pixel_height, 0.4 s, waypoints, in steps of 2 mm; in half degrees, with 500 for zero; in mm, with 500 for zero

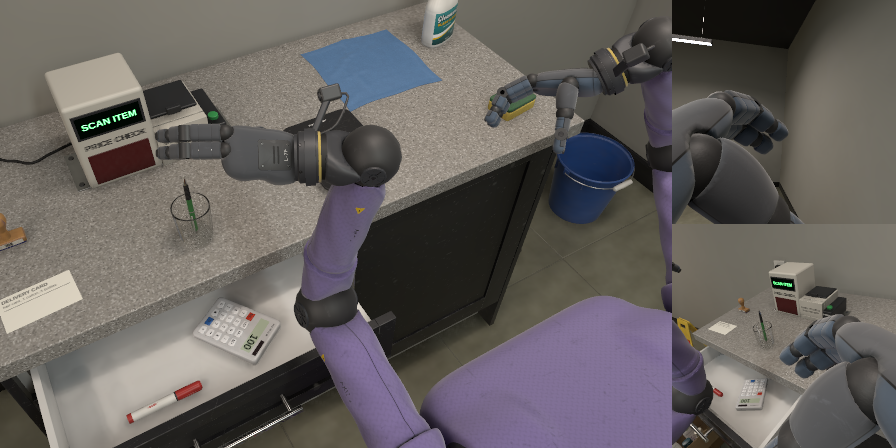R 273 550 670, -46 66 -59, -76 4 64, 83, tips 17 -11 104, 26 92 107, 7 92 107. L -155 484 553, -82 43 38, 57 58 58, 83, tips 17 11 104, 26 -92 107, 7 -92 107. Camera 1790, 1 75 67, 100 -1 0

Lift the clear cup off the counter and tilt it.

R525129620 L169090665498522535500t500500500
